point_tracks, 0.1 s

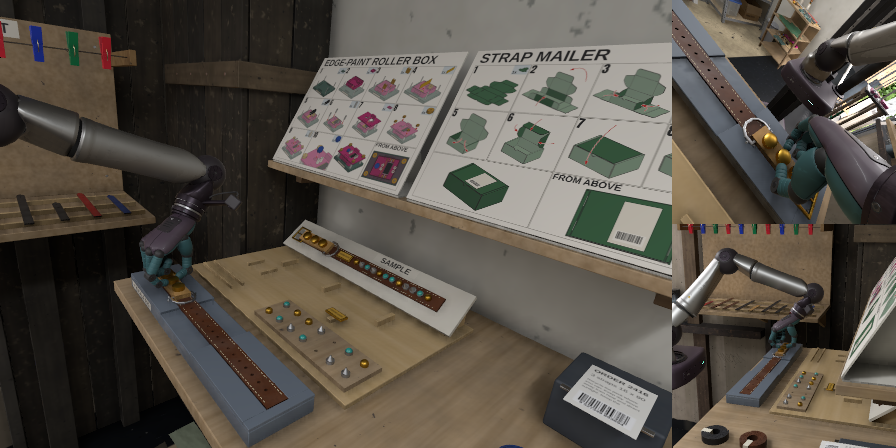R -328 120 764, -8 95 30, -48 22 -85, 11, tips 17 27 107, 18 62 108, 7 43 74, -10 40 66, -22 39 59. Base. Camera 402, 8 -95 -30
0: (166.7, 226.0, 0.728)
1: (176.1, 280.6, 0.777)
2: (163.0, 286.1, 0.751)
3: (0.017, 0.027, 0.107)
4: (0.018, 0.062, 0.108)
5: (0.007, 0.043, 0.074)
6: (-0.010, 0.040, 0.066)
7: (-0.022, 0.039, 0.059)
base: (0.000, 0.000, 0.000)

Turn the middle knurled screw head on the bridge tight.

0: (167.2, 226.0, 0.729)
1: (175.8, 282.4, 0.770)
2: (165.0, 284.1, 0.760)
3: (0.018, 0.034, 0.104)
4: (0.019, 0.057, 0.106)
5: (0.007, 0.043, 0.072)
6: (-0.010, 0.040, 0.064)
7: (-0.021, 0.039, 0.057)
